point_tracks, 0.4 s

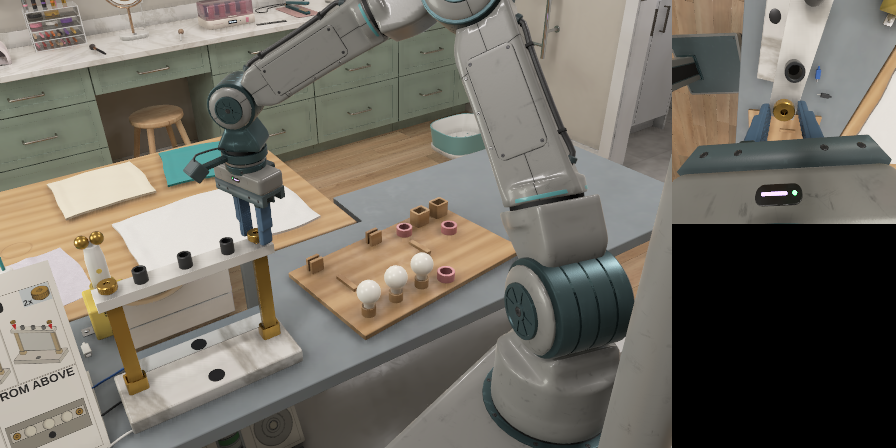R -131 13 994, 5 85 52, -75 -31 58, 36. Camera 759, -5 -86 -51
0: (245.4, 164.7, 0.931)
1: (266.6, 236.6, 0.977)
2: (243.6, 225.6, 1.010)

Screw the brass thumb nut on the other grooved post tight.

0: (245.1, 164.7, 0.931)
1: (271.5, 228.0, 0.999)
2: (237.6, 233.9, 0.989)
